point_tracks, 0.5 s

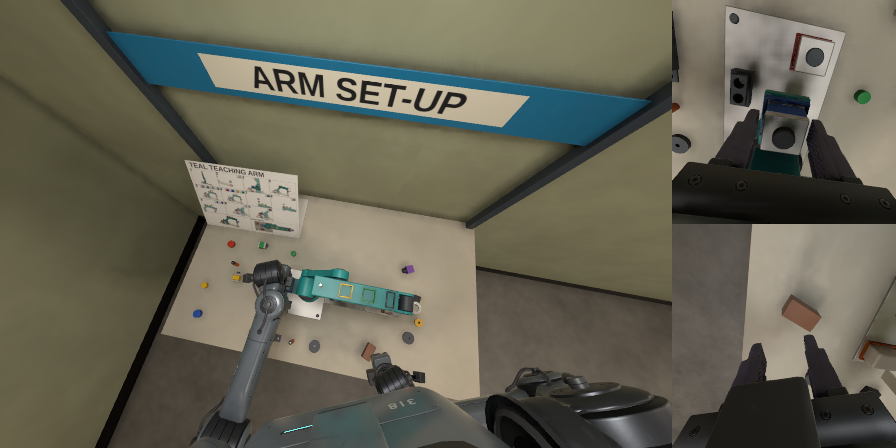R 133 451 715, 0 36 93, -19 -91 36, 45. L -181 212 805, 0 36 93, 19 -92 36, 55. Base. Camera 1704, 0 -36 -93
0: (384.7, 375.4, 0.603)
1: (379.6, 377.2, 0.703)
2: (374.3, 353.8, 0.727)
10: (276.2, 277.7, 0.693)
11: (287.1, 271.9, 0.818)
12: (281.5, 293.0, 0.791)
base: (0.000, 0.000, 0.000)

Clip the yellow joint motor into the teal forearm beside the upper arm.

0: (384.7, 375.2, 0.603)
1: (379.6, 377.0, 0.704)
2: (374.3, 353.7, 0.727)
10: (262.4, 273.6, 0.655)
11: (274.0, 268.7, 0.780)
12: (271.8, 289.6, 0.755)
